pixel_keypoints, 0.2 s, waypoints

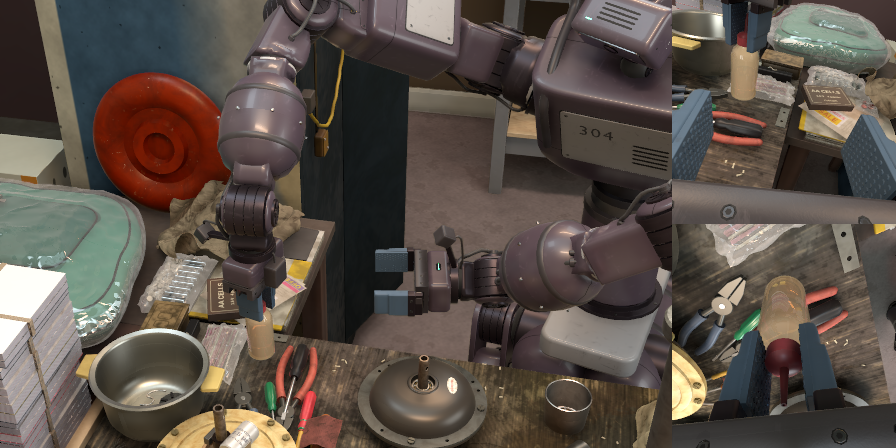R -121 123 1487, 2 82 57, 46 -51 72, 24. L 72 89 1515, -100 0 6, 5 -57 82, 94. Camera 1072, -1 -83 -56

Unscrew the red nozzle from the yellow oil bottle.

R414525500414630501427608499 L622586499544554497546622497
